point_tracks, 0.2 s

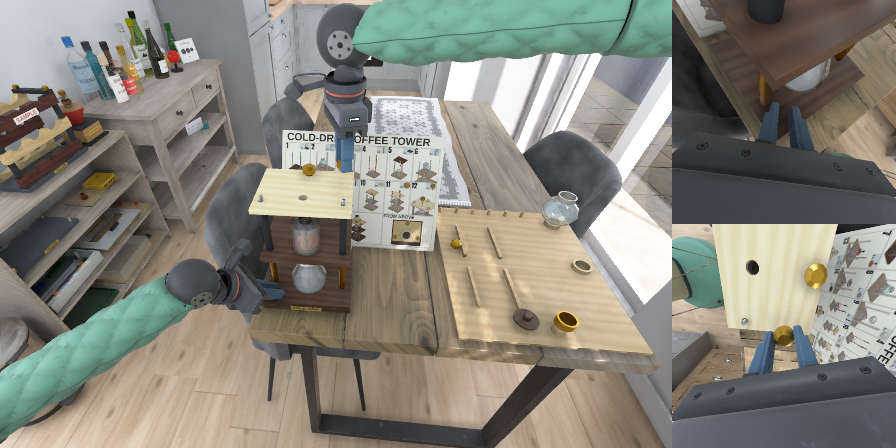R 15 -120 632, 0 75 66, -26 -64 73, 27. L -138 151 753, 54 22 81, 65 50 -57, 16. Base. Camera 652, 0 -75 -66
0: (343.8, 96.7, 0.553)
1: (346.2, 166.2, 0.615)
2: (339.5, 153.9, 0.649)
10: (232.3, 285.9, 0.655)
11: (278.7, 294.4, 0.742)
12: (270.0, 284.6, 0.763)
base: (0.000, 0.000, 0.000)

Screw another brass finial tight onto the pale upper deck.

0: (328.1, 92.4, 0.549)
1: (333.4, 161.7, 0.614)
2: (324.9, 151.6, 0.642)
10: (233.3, 287.4, 0.659)
11: (279.0, 296.2, 0.746)
12: (270.4, 286.4, 0.767)
